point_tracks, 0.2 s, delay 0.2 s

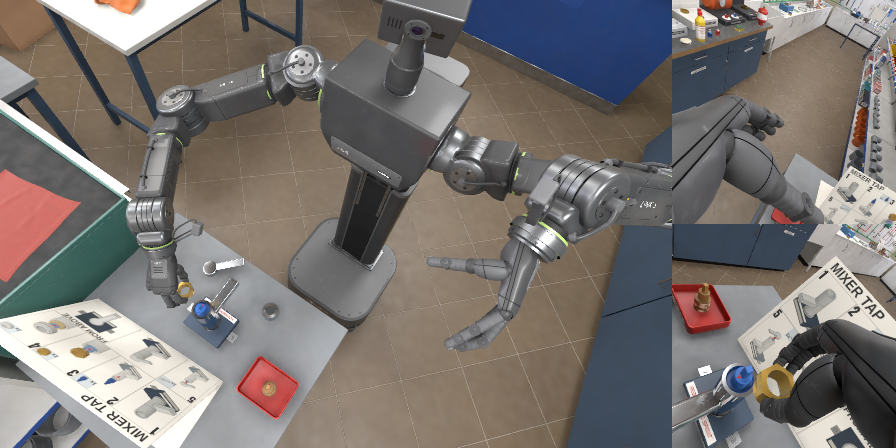R -346 150 822, 3 47 88, -1 88 -47, 29, tips 13 18 104, 20 59 105, 5 59 105, -8 36 47, -18 35 43. L 133 95 445, -90 24 37, -15 -95 26, 81, tips 13 10 103, 18 -89 104, 3 -89 105, -11 -90 102, -24 -88 86. Base. Camera 1049, 11 -47 -88
0: (157.9, 270.4, 0.716)
1: (184.5, 278.9, 0.833)
2: (180.0, 299.7, 0.810)
3: (0.013, 0.018, 0.104)
4: (0.020, 0.059, 0.105)
5: (0.005, 0.059, 0.105)
6: (-0.008, 0.036, 0.047)
7: (-0.018, 0.035, 0.043)
10: (552.3, 282.2, 0.401)
11: (433.8, 259.9, 0.458)
12: (452.7, 342.7, 0.433)
13: (0.013, 0.010, 0.103)
14: (0.018, -0.089, 0.104)
15: (0.003, -0.089, 0.105)
16: (-0.011, -0.090, 0.102)
17: (-0.024, -0.088, 0.086)
base: (0.000, 0.000, 0.000)

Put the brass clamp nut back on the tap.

0: (171.1, 286.3, 0.718)
1: (193.9, 294.2, 0.833)
2: (194.3, 308.7, 0.819)
3: (0.014, 0.040, 0.098)
4: (0.019, 0.049, 0.103)
5: (0.005, 0.049, 0.102)
10: (552.9, 282.7, 0.401)
11: (434.3, 260.3, 0.458)
12: (453.2, 343.1, 0.432)
